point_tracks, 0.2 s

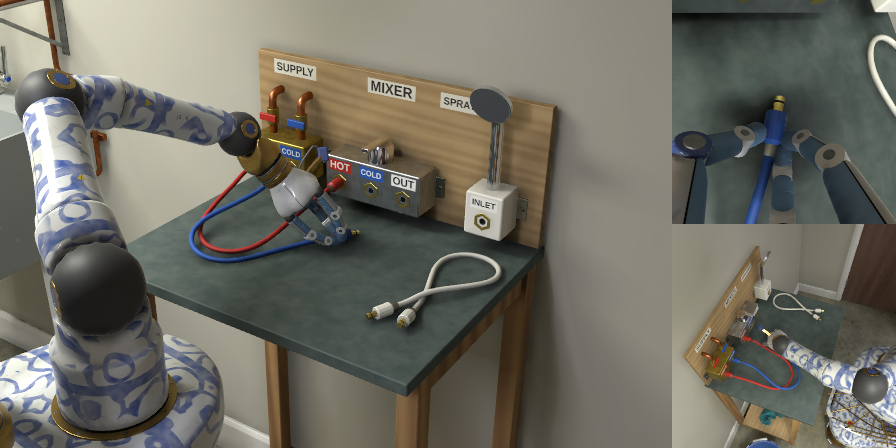R 0 21 1593, 64 68 36, 14 35 -93, 8, tips 0 -26 145, 5 1 149, -4 1 148. Base. Camera 763, -1 -89 -46
0: (290.0, 187.7, 1.550)
1: (334.1, 232.1, 1.606)
2: (336.3, 237.8, 1.580)
3: (0.000, -0.026, 0.145)
4: (0.005, 0.001, 0.149)
5: (-0.004, 0.001, 0.148)
base: (0.000, 0.000, 0.000)

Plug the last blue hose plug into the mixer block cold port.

0: (290.1, 180.1, 1.544)
1: (333.4, 222.0, 1.612)
2: (338.0, 233.0, 1.561)
3: (0.000, -0.002, 0.133)
4: (-0.032, -0.019, 0.114)
5: (0.032, -0.018, 0.113)
